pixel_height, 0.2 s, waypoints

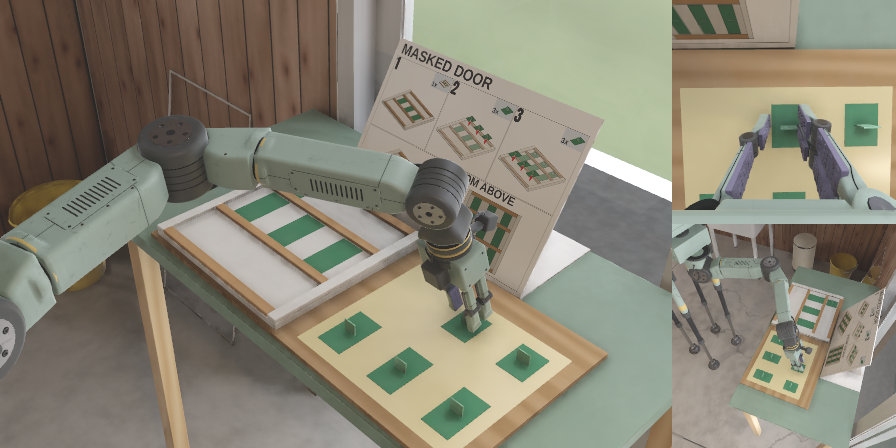R 187 814 937, 26 95 20, 65 -2 -76, 35. Camera 854, 0 58 82, 100 1 0

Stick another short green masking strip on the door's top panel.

R453299036500499502502
